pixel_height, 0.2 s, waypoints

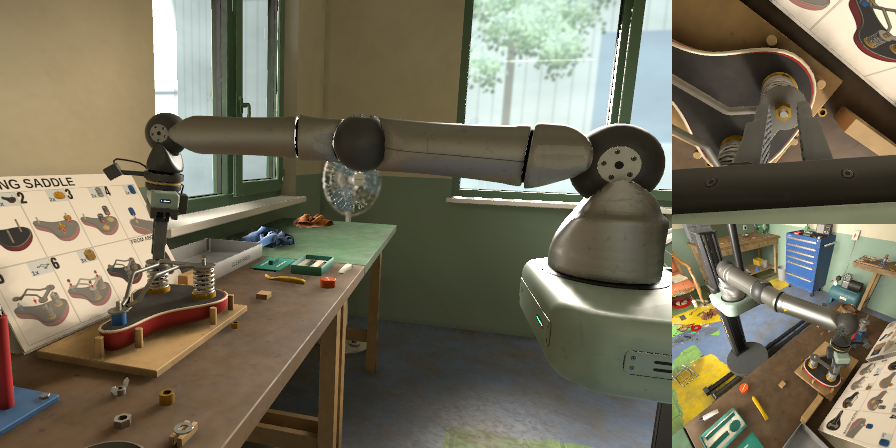R -339 183 820, -12 99 3, -45 -7 89, 22. Base. Camera 313, 0 15 99, 100 -3 0

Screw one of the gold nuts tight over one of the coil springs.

R157249130504466499497 B500500500
